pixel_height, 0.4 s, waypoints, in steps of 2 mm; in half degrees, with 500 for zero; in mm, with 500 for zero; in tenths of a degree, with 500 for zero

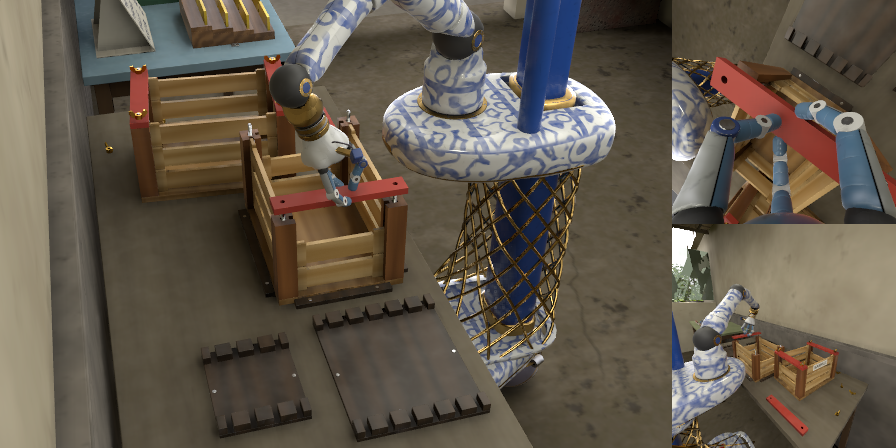R 19 933 1373, 38 92 11, -89 39 -24, 27, tips 0 -12 142, 25 8 146, -25 8 146. Base. Camera 1953, 0 59 80, 100 0 0

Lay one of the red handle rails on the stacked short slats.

R345193505500500500485t500500500i482495493m518496493
